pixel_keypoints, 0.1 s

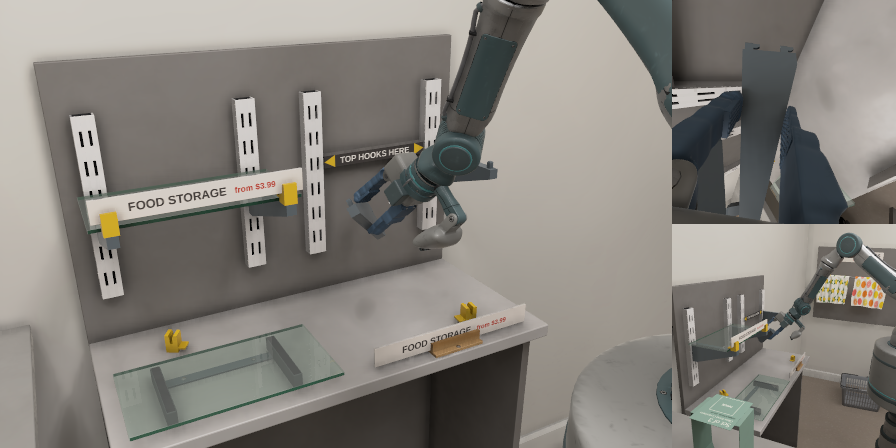R 74 2 1132, -47 51 72, 42 85 -33, 50. Base. Camera 602, -2 -93 -36

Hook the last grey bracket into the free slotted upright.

R585442487527458471539505484
